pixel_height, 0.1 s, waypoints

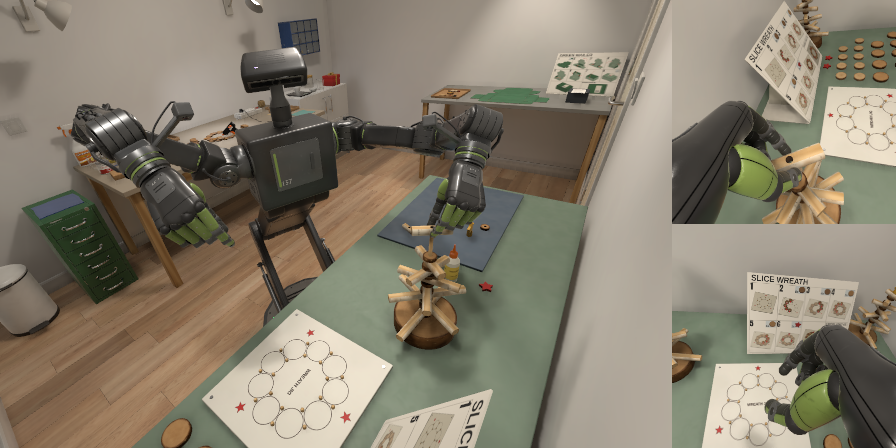R -218 294 443, 38 90 19, 48 -1 -88, 18, tips 15 23 124, 15 70 125, 6 43 75, -10 40 66, -21 39 60. L 165 376 534, -42 91 1, 8 3 100, 7, tips 17 -32 125, 16 -63 126, 7 -44 68, -10 -41 60, -22 -40 54. Base. Camera 671, -5 55 84, 100 9 0

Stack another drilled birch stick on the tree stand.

R224233378500500499499t500500500i500500500m500500499r500500500l500500500 L433227293500500500493t500495499i501505499m500500500r500500500l500500500 B500500500
